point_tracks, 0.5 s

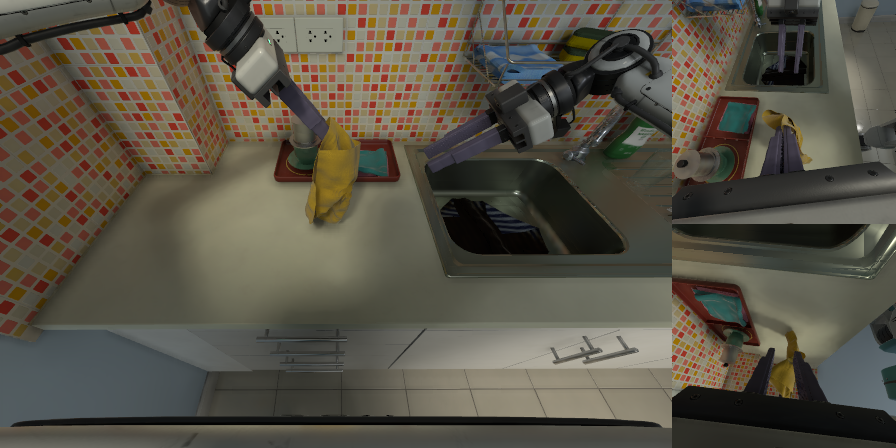R 193 -131 478, -76 37 53, -6 78 -63, 34. L -17 -159 424, 58 41 70, 22 75 -62, 2. Base. Head 0 50. Camera 469, 0 -64 -77
0: (500.9, 121.1, 0.414)
1: (430.0, 148.8, 0.495)
2: (435.2, 165.5, 0.461)
10: (273.6, 75.0, 0.340)
11: (326.5, 135.7, 0.418)
12: (324.2, 129.3, 0.431)
base: (0.000, 0.000, 0.000)
head: (0.001, 0.879)

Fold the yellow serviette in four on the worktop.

0: (501.1, 144.8, 0.447)
1: (430.4, 155.0, 0.508)
2: (434.7, 171.3, 0.473)
10: (278.1, -15.2, 0.256)
11: (318.1, 95.6, 0.348)
12: (315.4, 88.1, 0.360)
